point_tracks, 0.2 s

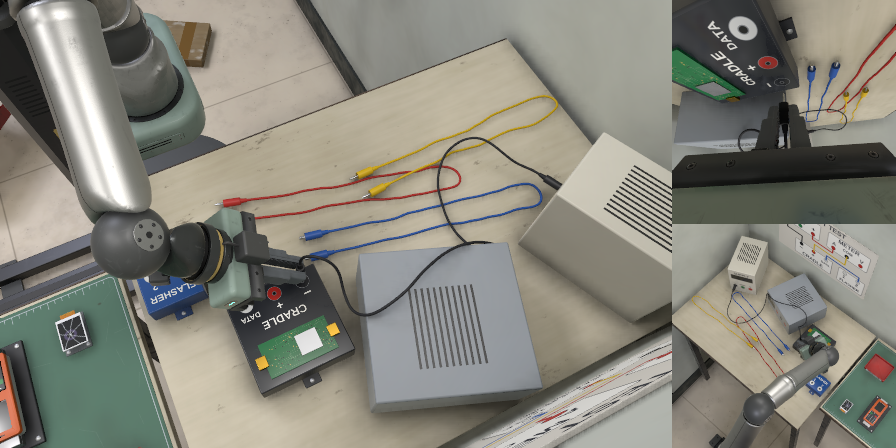R -56 60 716, 69 19 70, -18 -89 42, 11. Base. Camera 757, 1 -43 -90
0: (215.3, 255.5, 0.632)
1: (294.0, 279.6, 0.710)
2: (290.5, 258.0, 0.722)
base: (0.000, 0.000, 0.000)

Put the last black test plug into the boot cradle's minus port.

0: (216.9, 258.2, 0.640)
1: (293.9, 278.0, 0.720)
2: (291.6, 263.9, 0.729)
